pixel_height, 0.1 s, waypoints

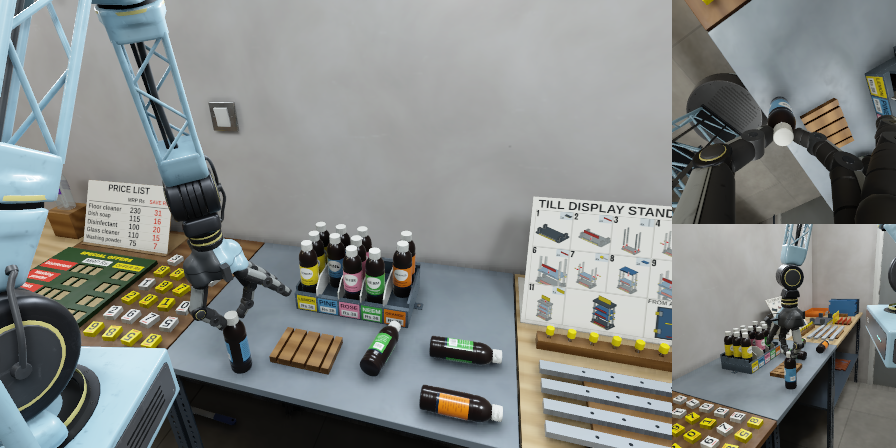R -253 567 700, 6 100 4, 78 -7 62, 21, tips 0 -25 175, 30 119 162, 0 20 177, -30 118 162. Base. Camera 717, -3 47 88, 100 6 0

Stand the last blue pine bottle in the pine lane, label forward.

R230312152500500500486t500514496i500489507m500481493r500490507 B500500500
